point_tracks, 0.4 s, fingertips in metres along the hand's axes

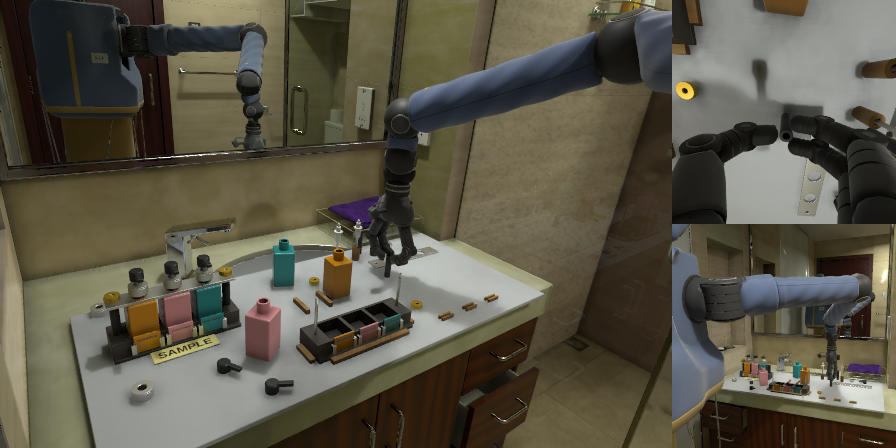R 137 91 1110, -5 93 36, -55 -33 77, 12, tips 0 -18 158, 15 16 160, -15 16 160. Base. Camera 1348, 6 -93 -37
0: (393.6, 214.7, 1.067)
1: (392.8, 261.2, 1.098)
2: (384.8, 256.2, 1.123)
3 thumb: (0.000, -0.018, 0.158)
4 index: (0.015, 0.016, 0.160)
5 middle: (-0.015, 0.016, 0.160)
base: (0.000, 0.000, 0.000)

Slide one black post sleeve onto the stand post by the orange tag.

0: (393.6, 216.9, 1.068)
1: (391.2, 262.2, 1.104)
2: (386.2, 259.1, 1.120)
3 thumb: (0.000, -0.013, 0.159)
4 index: (0.015, 0.008, 0.160)
5 middle: (-0.015, 0.008, 0.160)
